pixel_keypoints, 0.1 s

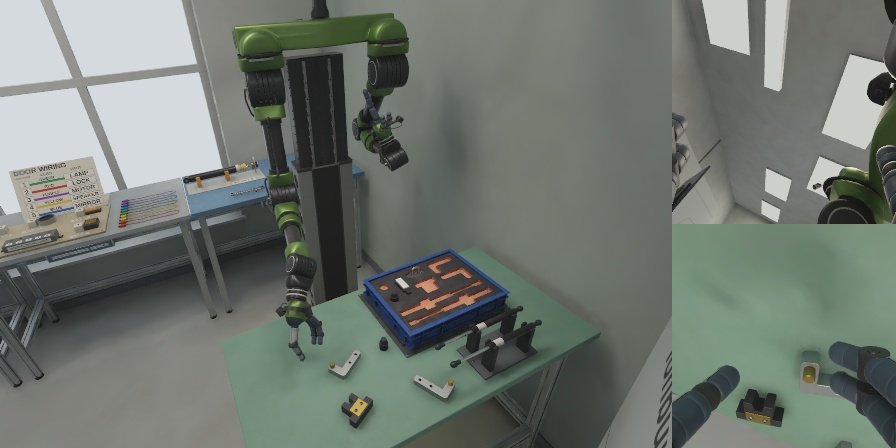R -78 361 1058, 27 95 17, 48 -29 83, 62, tips 0 -40 145, 12 39 146, -12 39 146. L 135 -404 1230, -29 -47 -83, -41 -73 55, 126, tips 0 75 145, 12 -74 147, -12 -74 147. Base. Camera 930, -7 -86 -51

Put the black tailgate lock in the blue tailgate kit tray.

R461626500464695497480669504t500500500i500500500m500500500 L545358501 B504502500
